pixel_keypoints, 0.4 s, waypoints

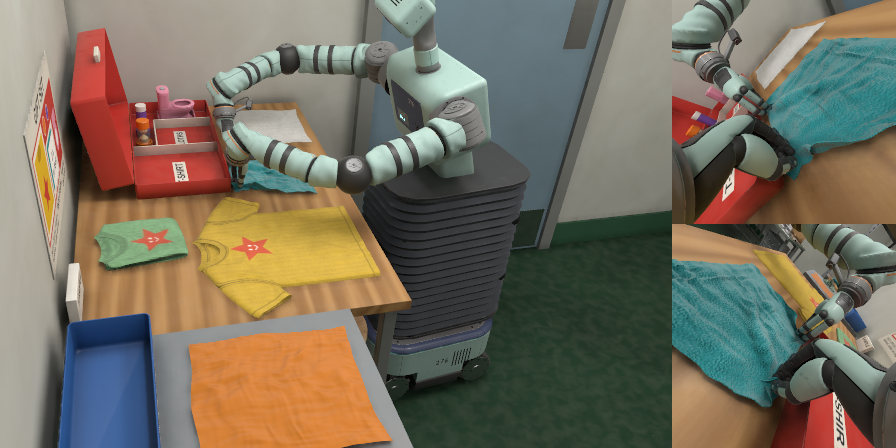R -299 -186 1851, -7 83 55, 24 55 -80, 0, tips 13 35 103, 17 46 105, 4 44 104. L -260 -108 1738, -7 84 54, 31 54 -79, 0, tips 13 -35 103, 18 -48 105, 4 -47 105. Base. Camera 1671, 7 -84 -55

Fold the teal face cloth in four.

R396347501395400503397407499t500494500i500503500m500506501 L404382498405446496404438500t499507501i500497500m499495500 B500500500
